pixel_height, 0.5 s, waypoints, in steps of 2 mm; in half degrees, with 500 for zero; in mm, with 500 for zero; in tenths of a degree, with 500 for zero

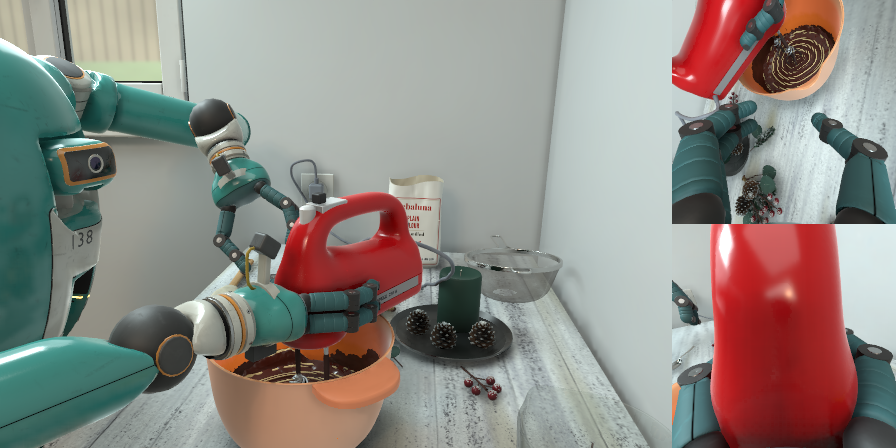R 3 236 576, 66 7 74, 75 -1 -66, 70, tips 0 -43 146, 12 43 147, -12 45 147. L -97 239 722, 41 73 -55, -88 46 -4, 60, tips 0 40 146, 12 -38 146, -12 -38 147. Base. Camera 1195, 0 27 96, 100 0 0

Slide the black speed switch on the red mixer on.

R345282481500500500485t500543486i500466492m500465493 L266250478500500500501t500500500i500500500m500500500 B500500500
